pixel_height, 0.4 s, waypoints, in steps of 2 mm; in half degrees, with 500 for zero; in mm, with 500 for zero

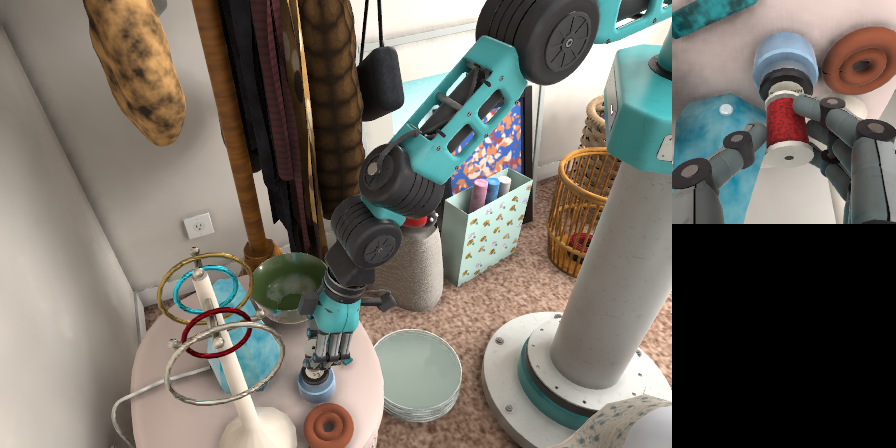R -64 596 426, -35 93 -13, 34 0 -94, 25, tips 0 -19 121, 19 13 121, 0 21 124, -19 16 122. Camera 1211, -4 63 77, 100 6 0

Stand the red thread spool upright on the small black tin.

R316354303500500500486t500509497i500501500m500490497r500496499
